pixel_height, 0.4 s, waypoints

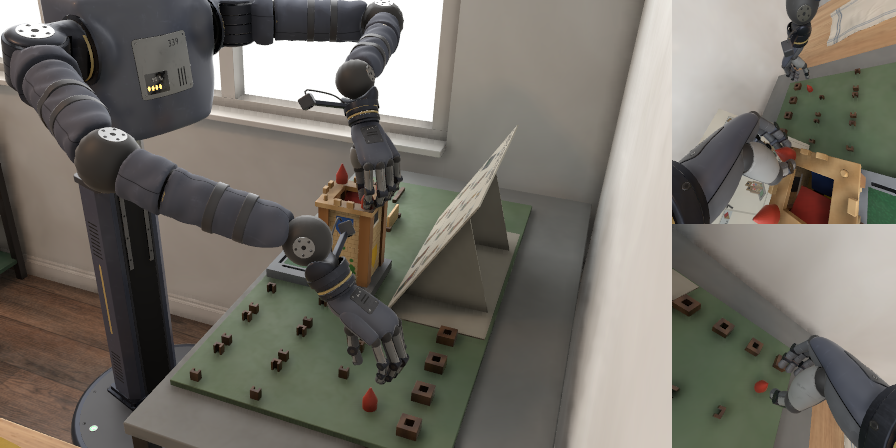R 68 680 805, 0 100 0, 91 0 -41, 34, tips 15 22 125, 21 71 125, 4 72 125, -12 72 122, -28 73 109. L 66 562 1125, 1 100 -1, -35 2 94, 18, tips 15 -31 124, 21 -63 125, 4 -64 125, -13 -58 122, -28 -60 109. Base. Camera 784, 1 48 88, 100 -2 0

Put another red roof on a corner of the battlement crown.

R372361104500500500501t500500500i501499500m500500500r500500500l500500500 L366197222500500500510t500506500i500494500m500494500r500492500l500492500
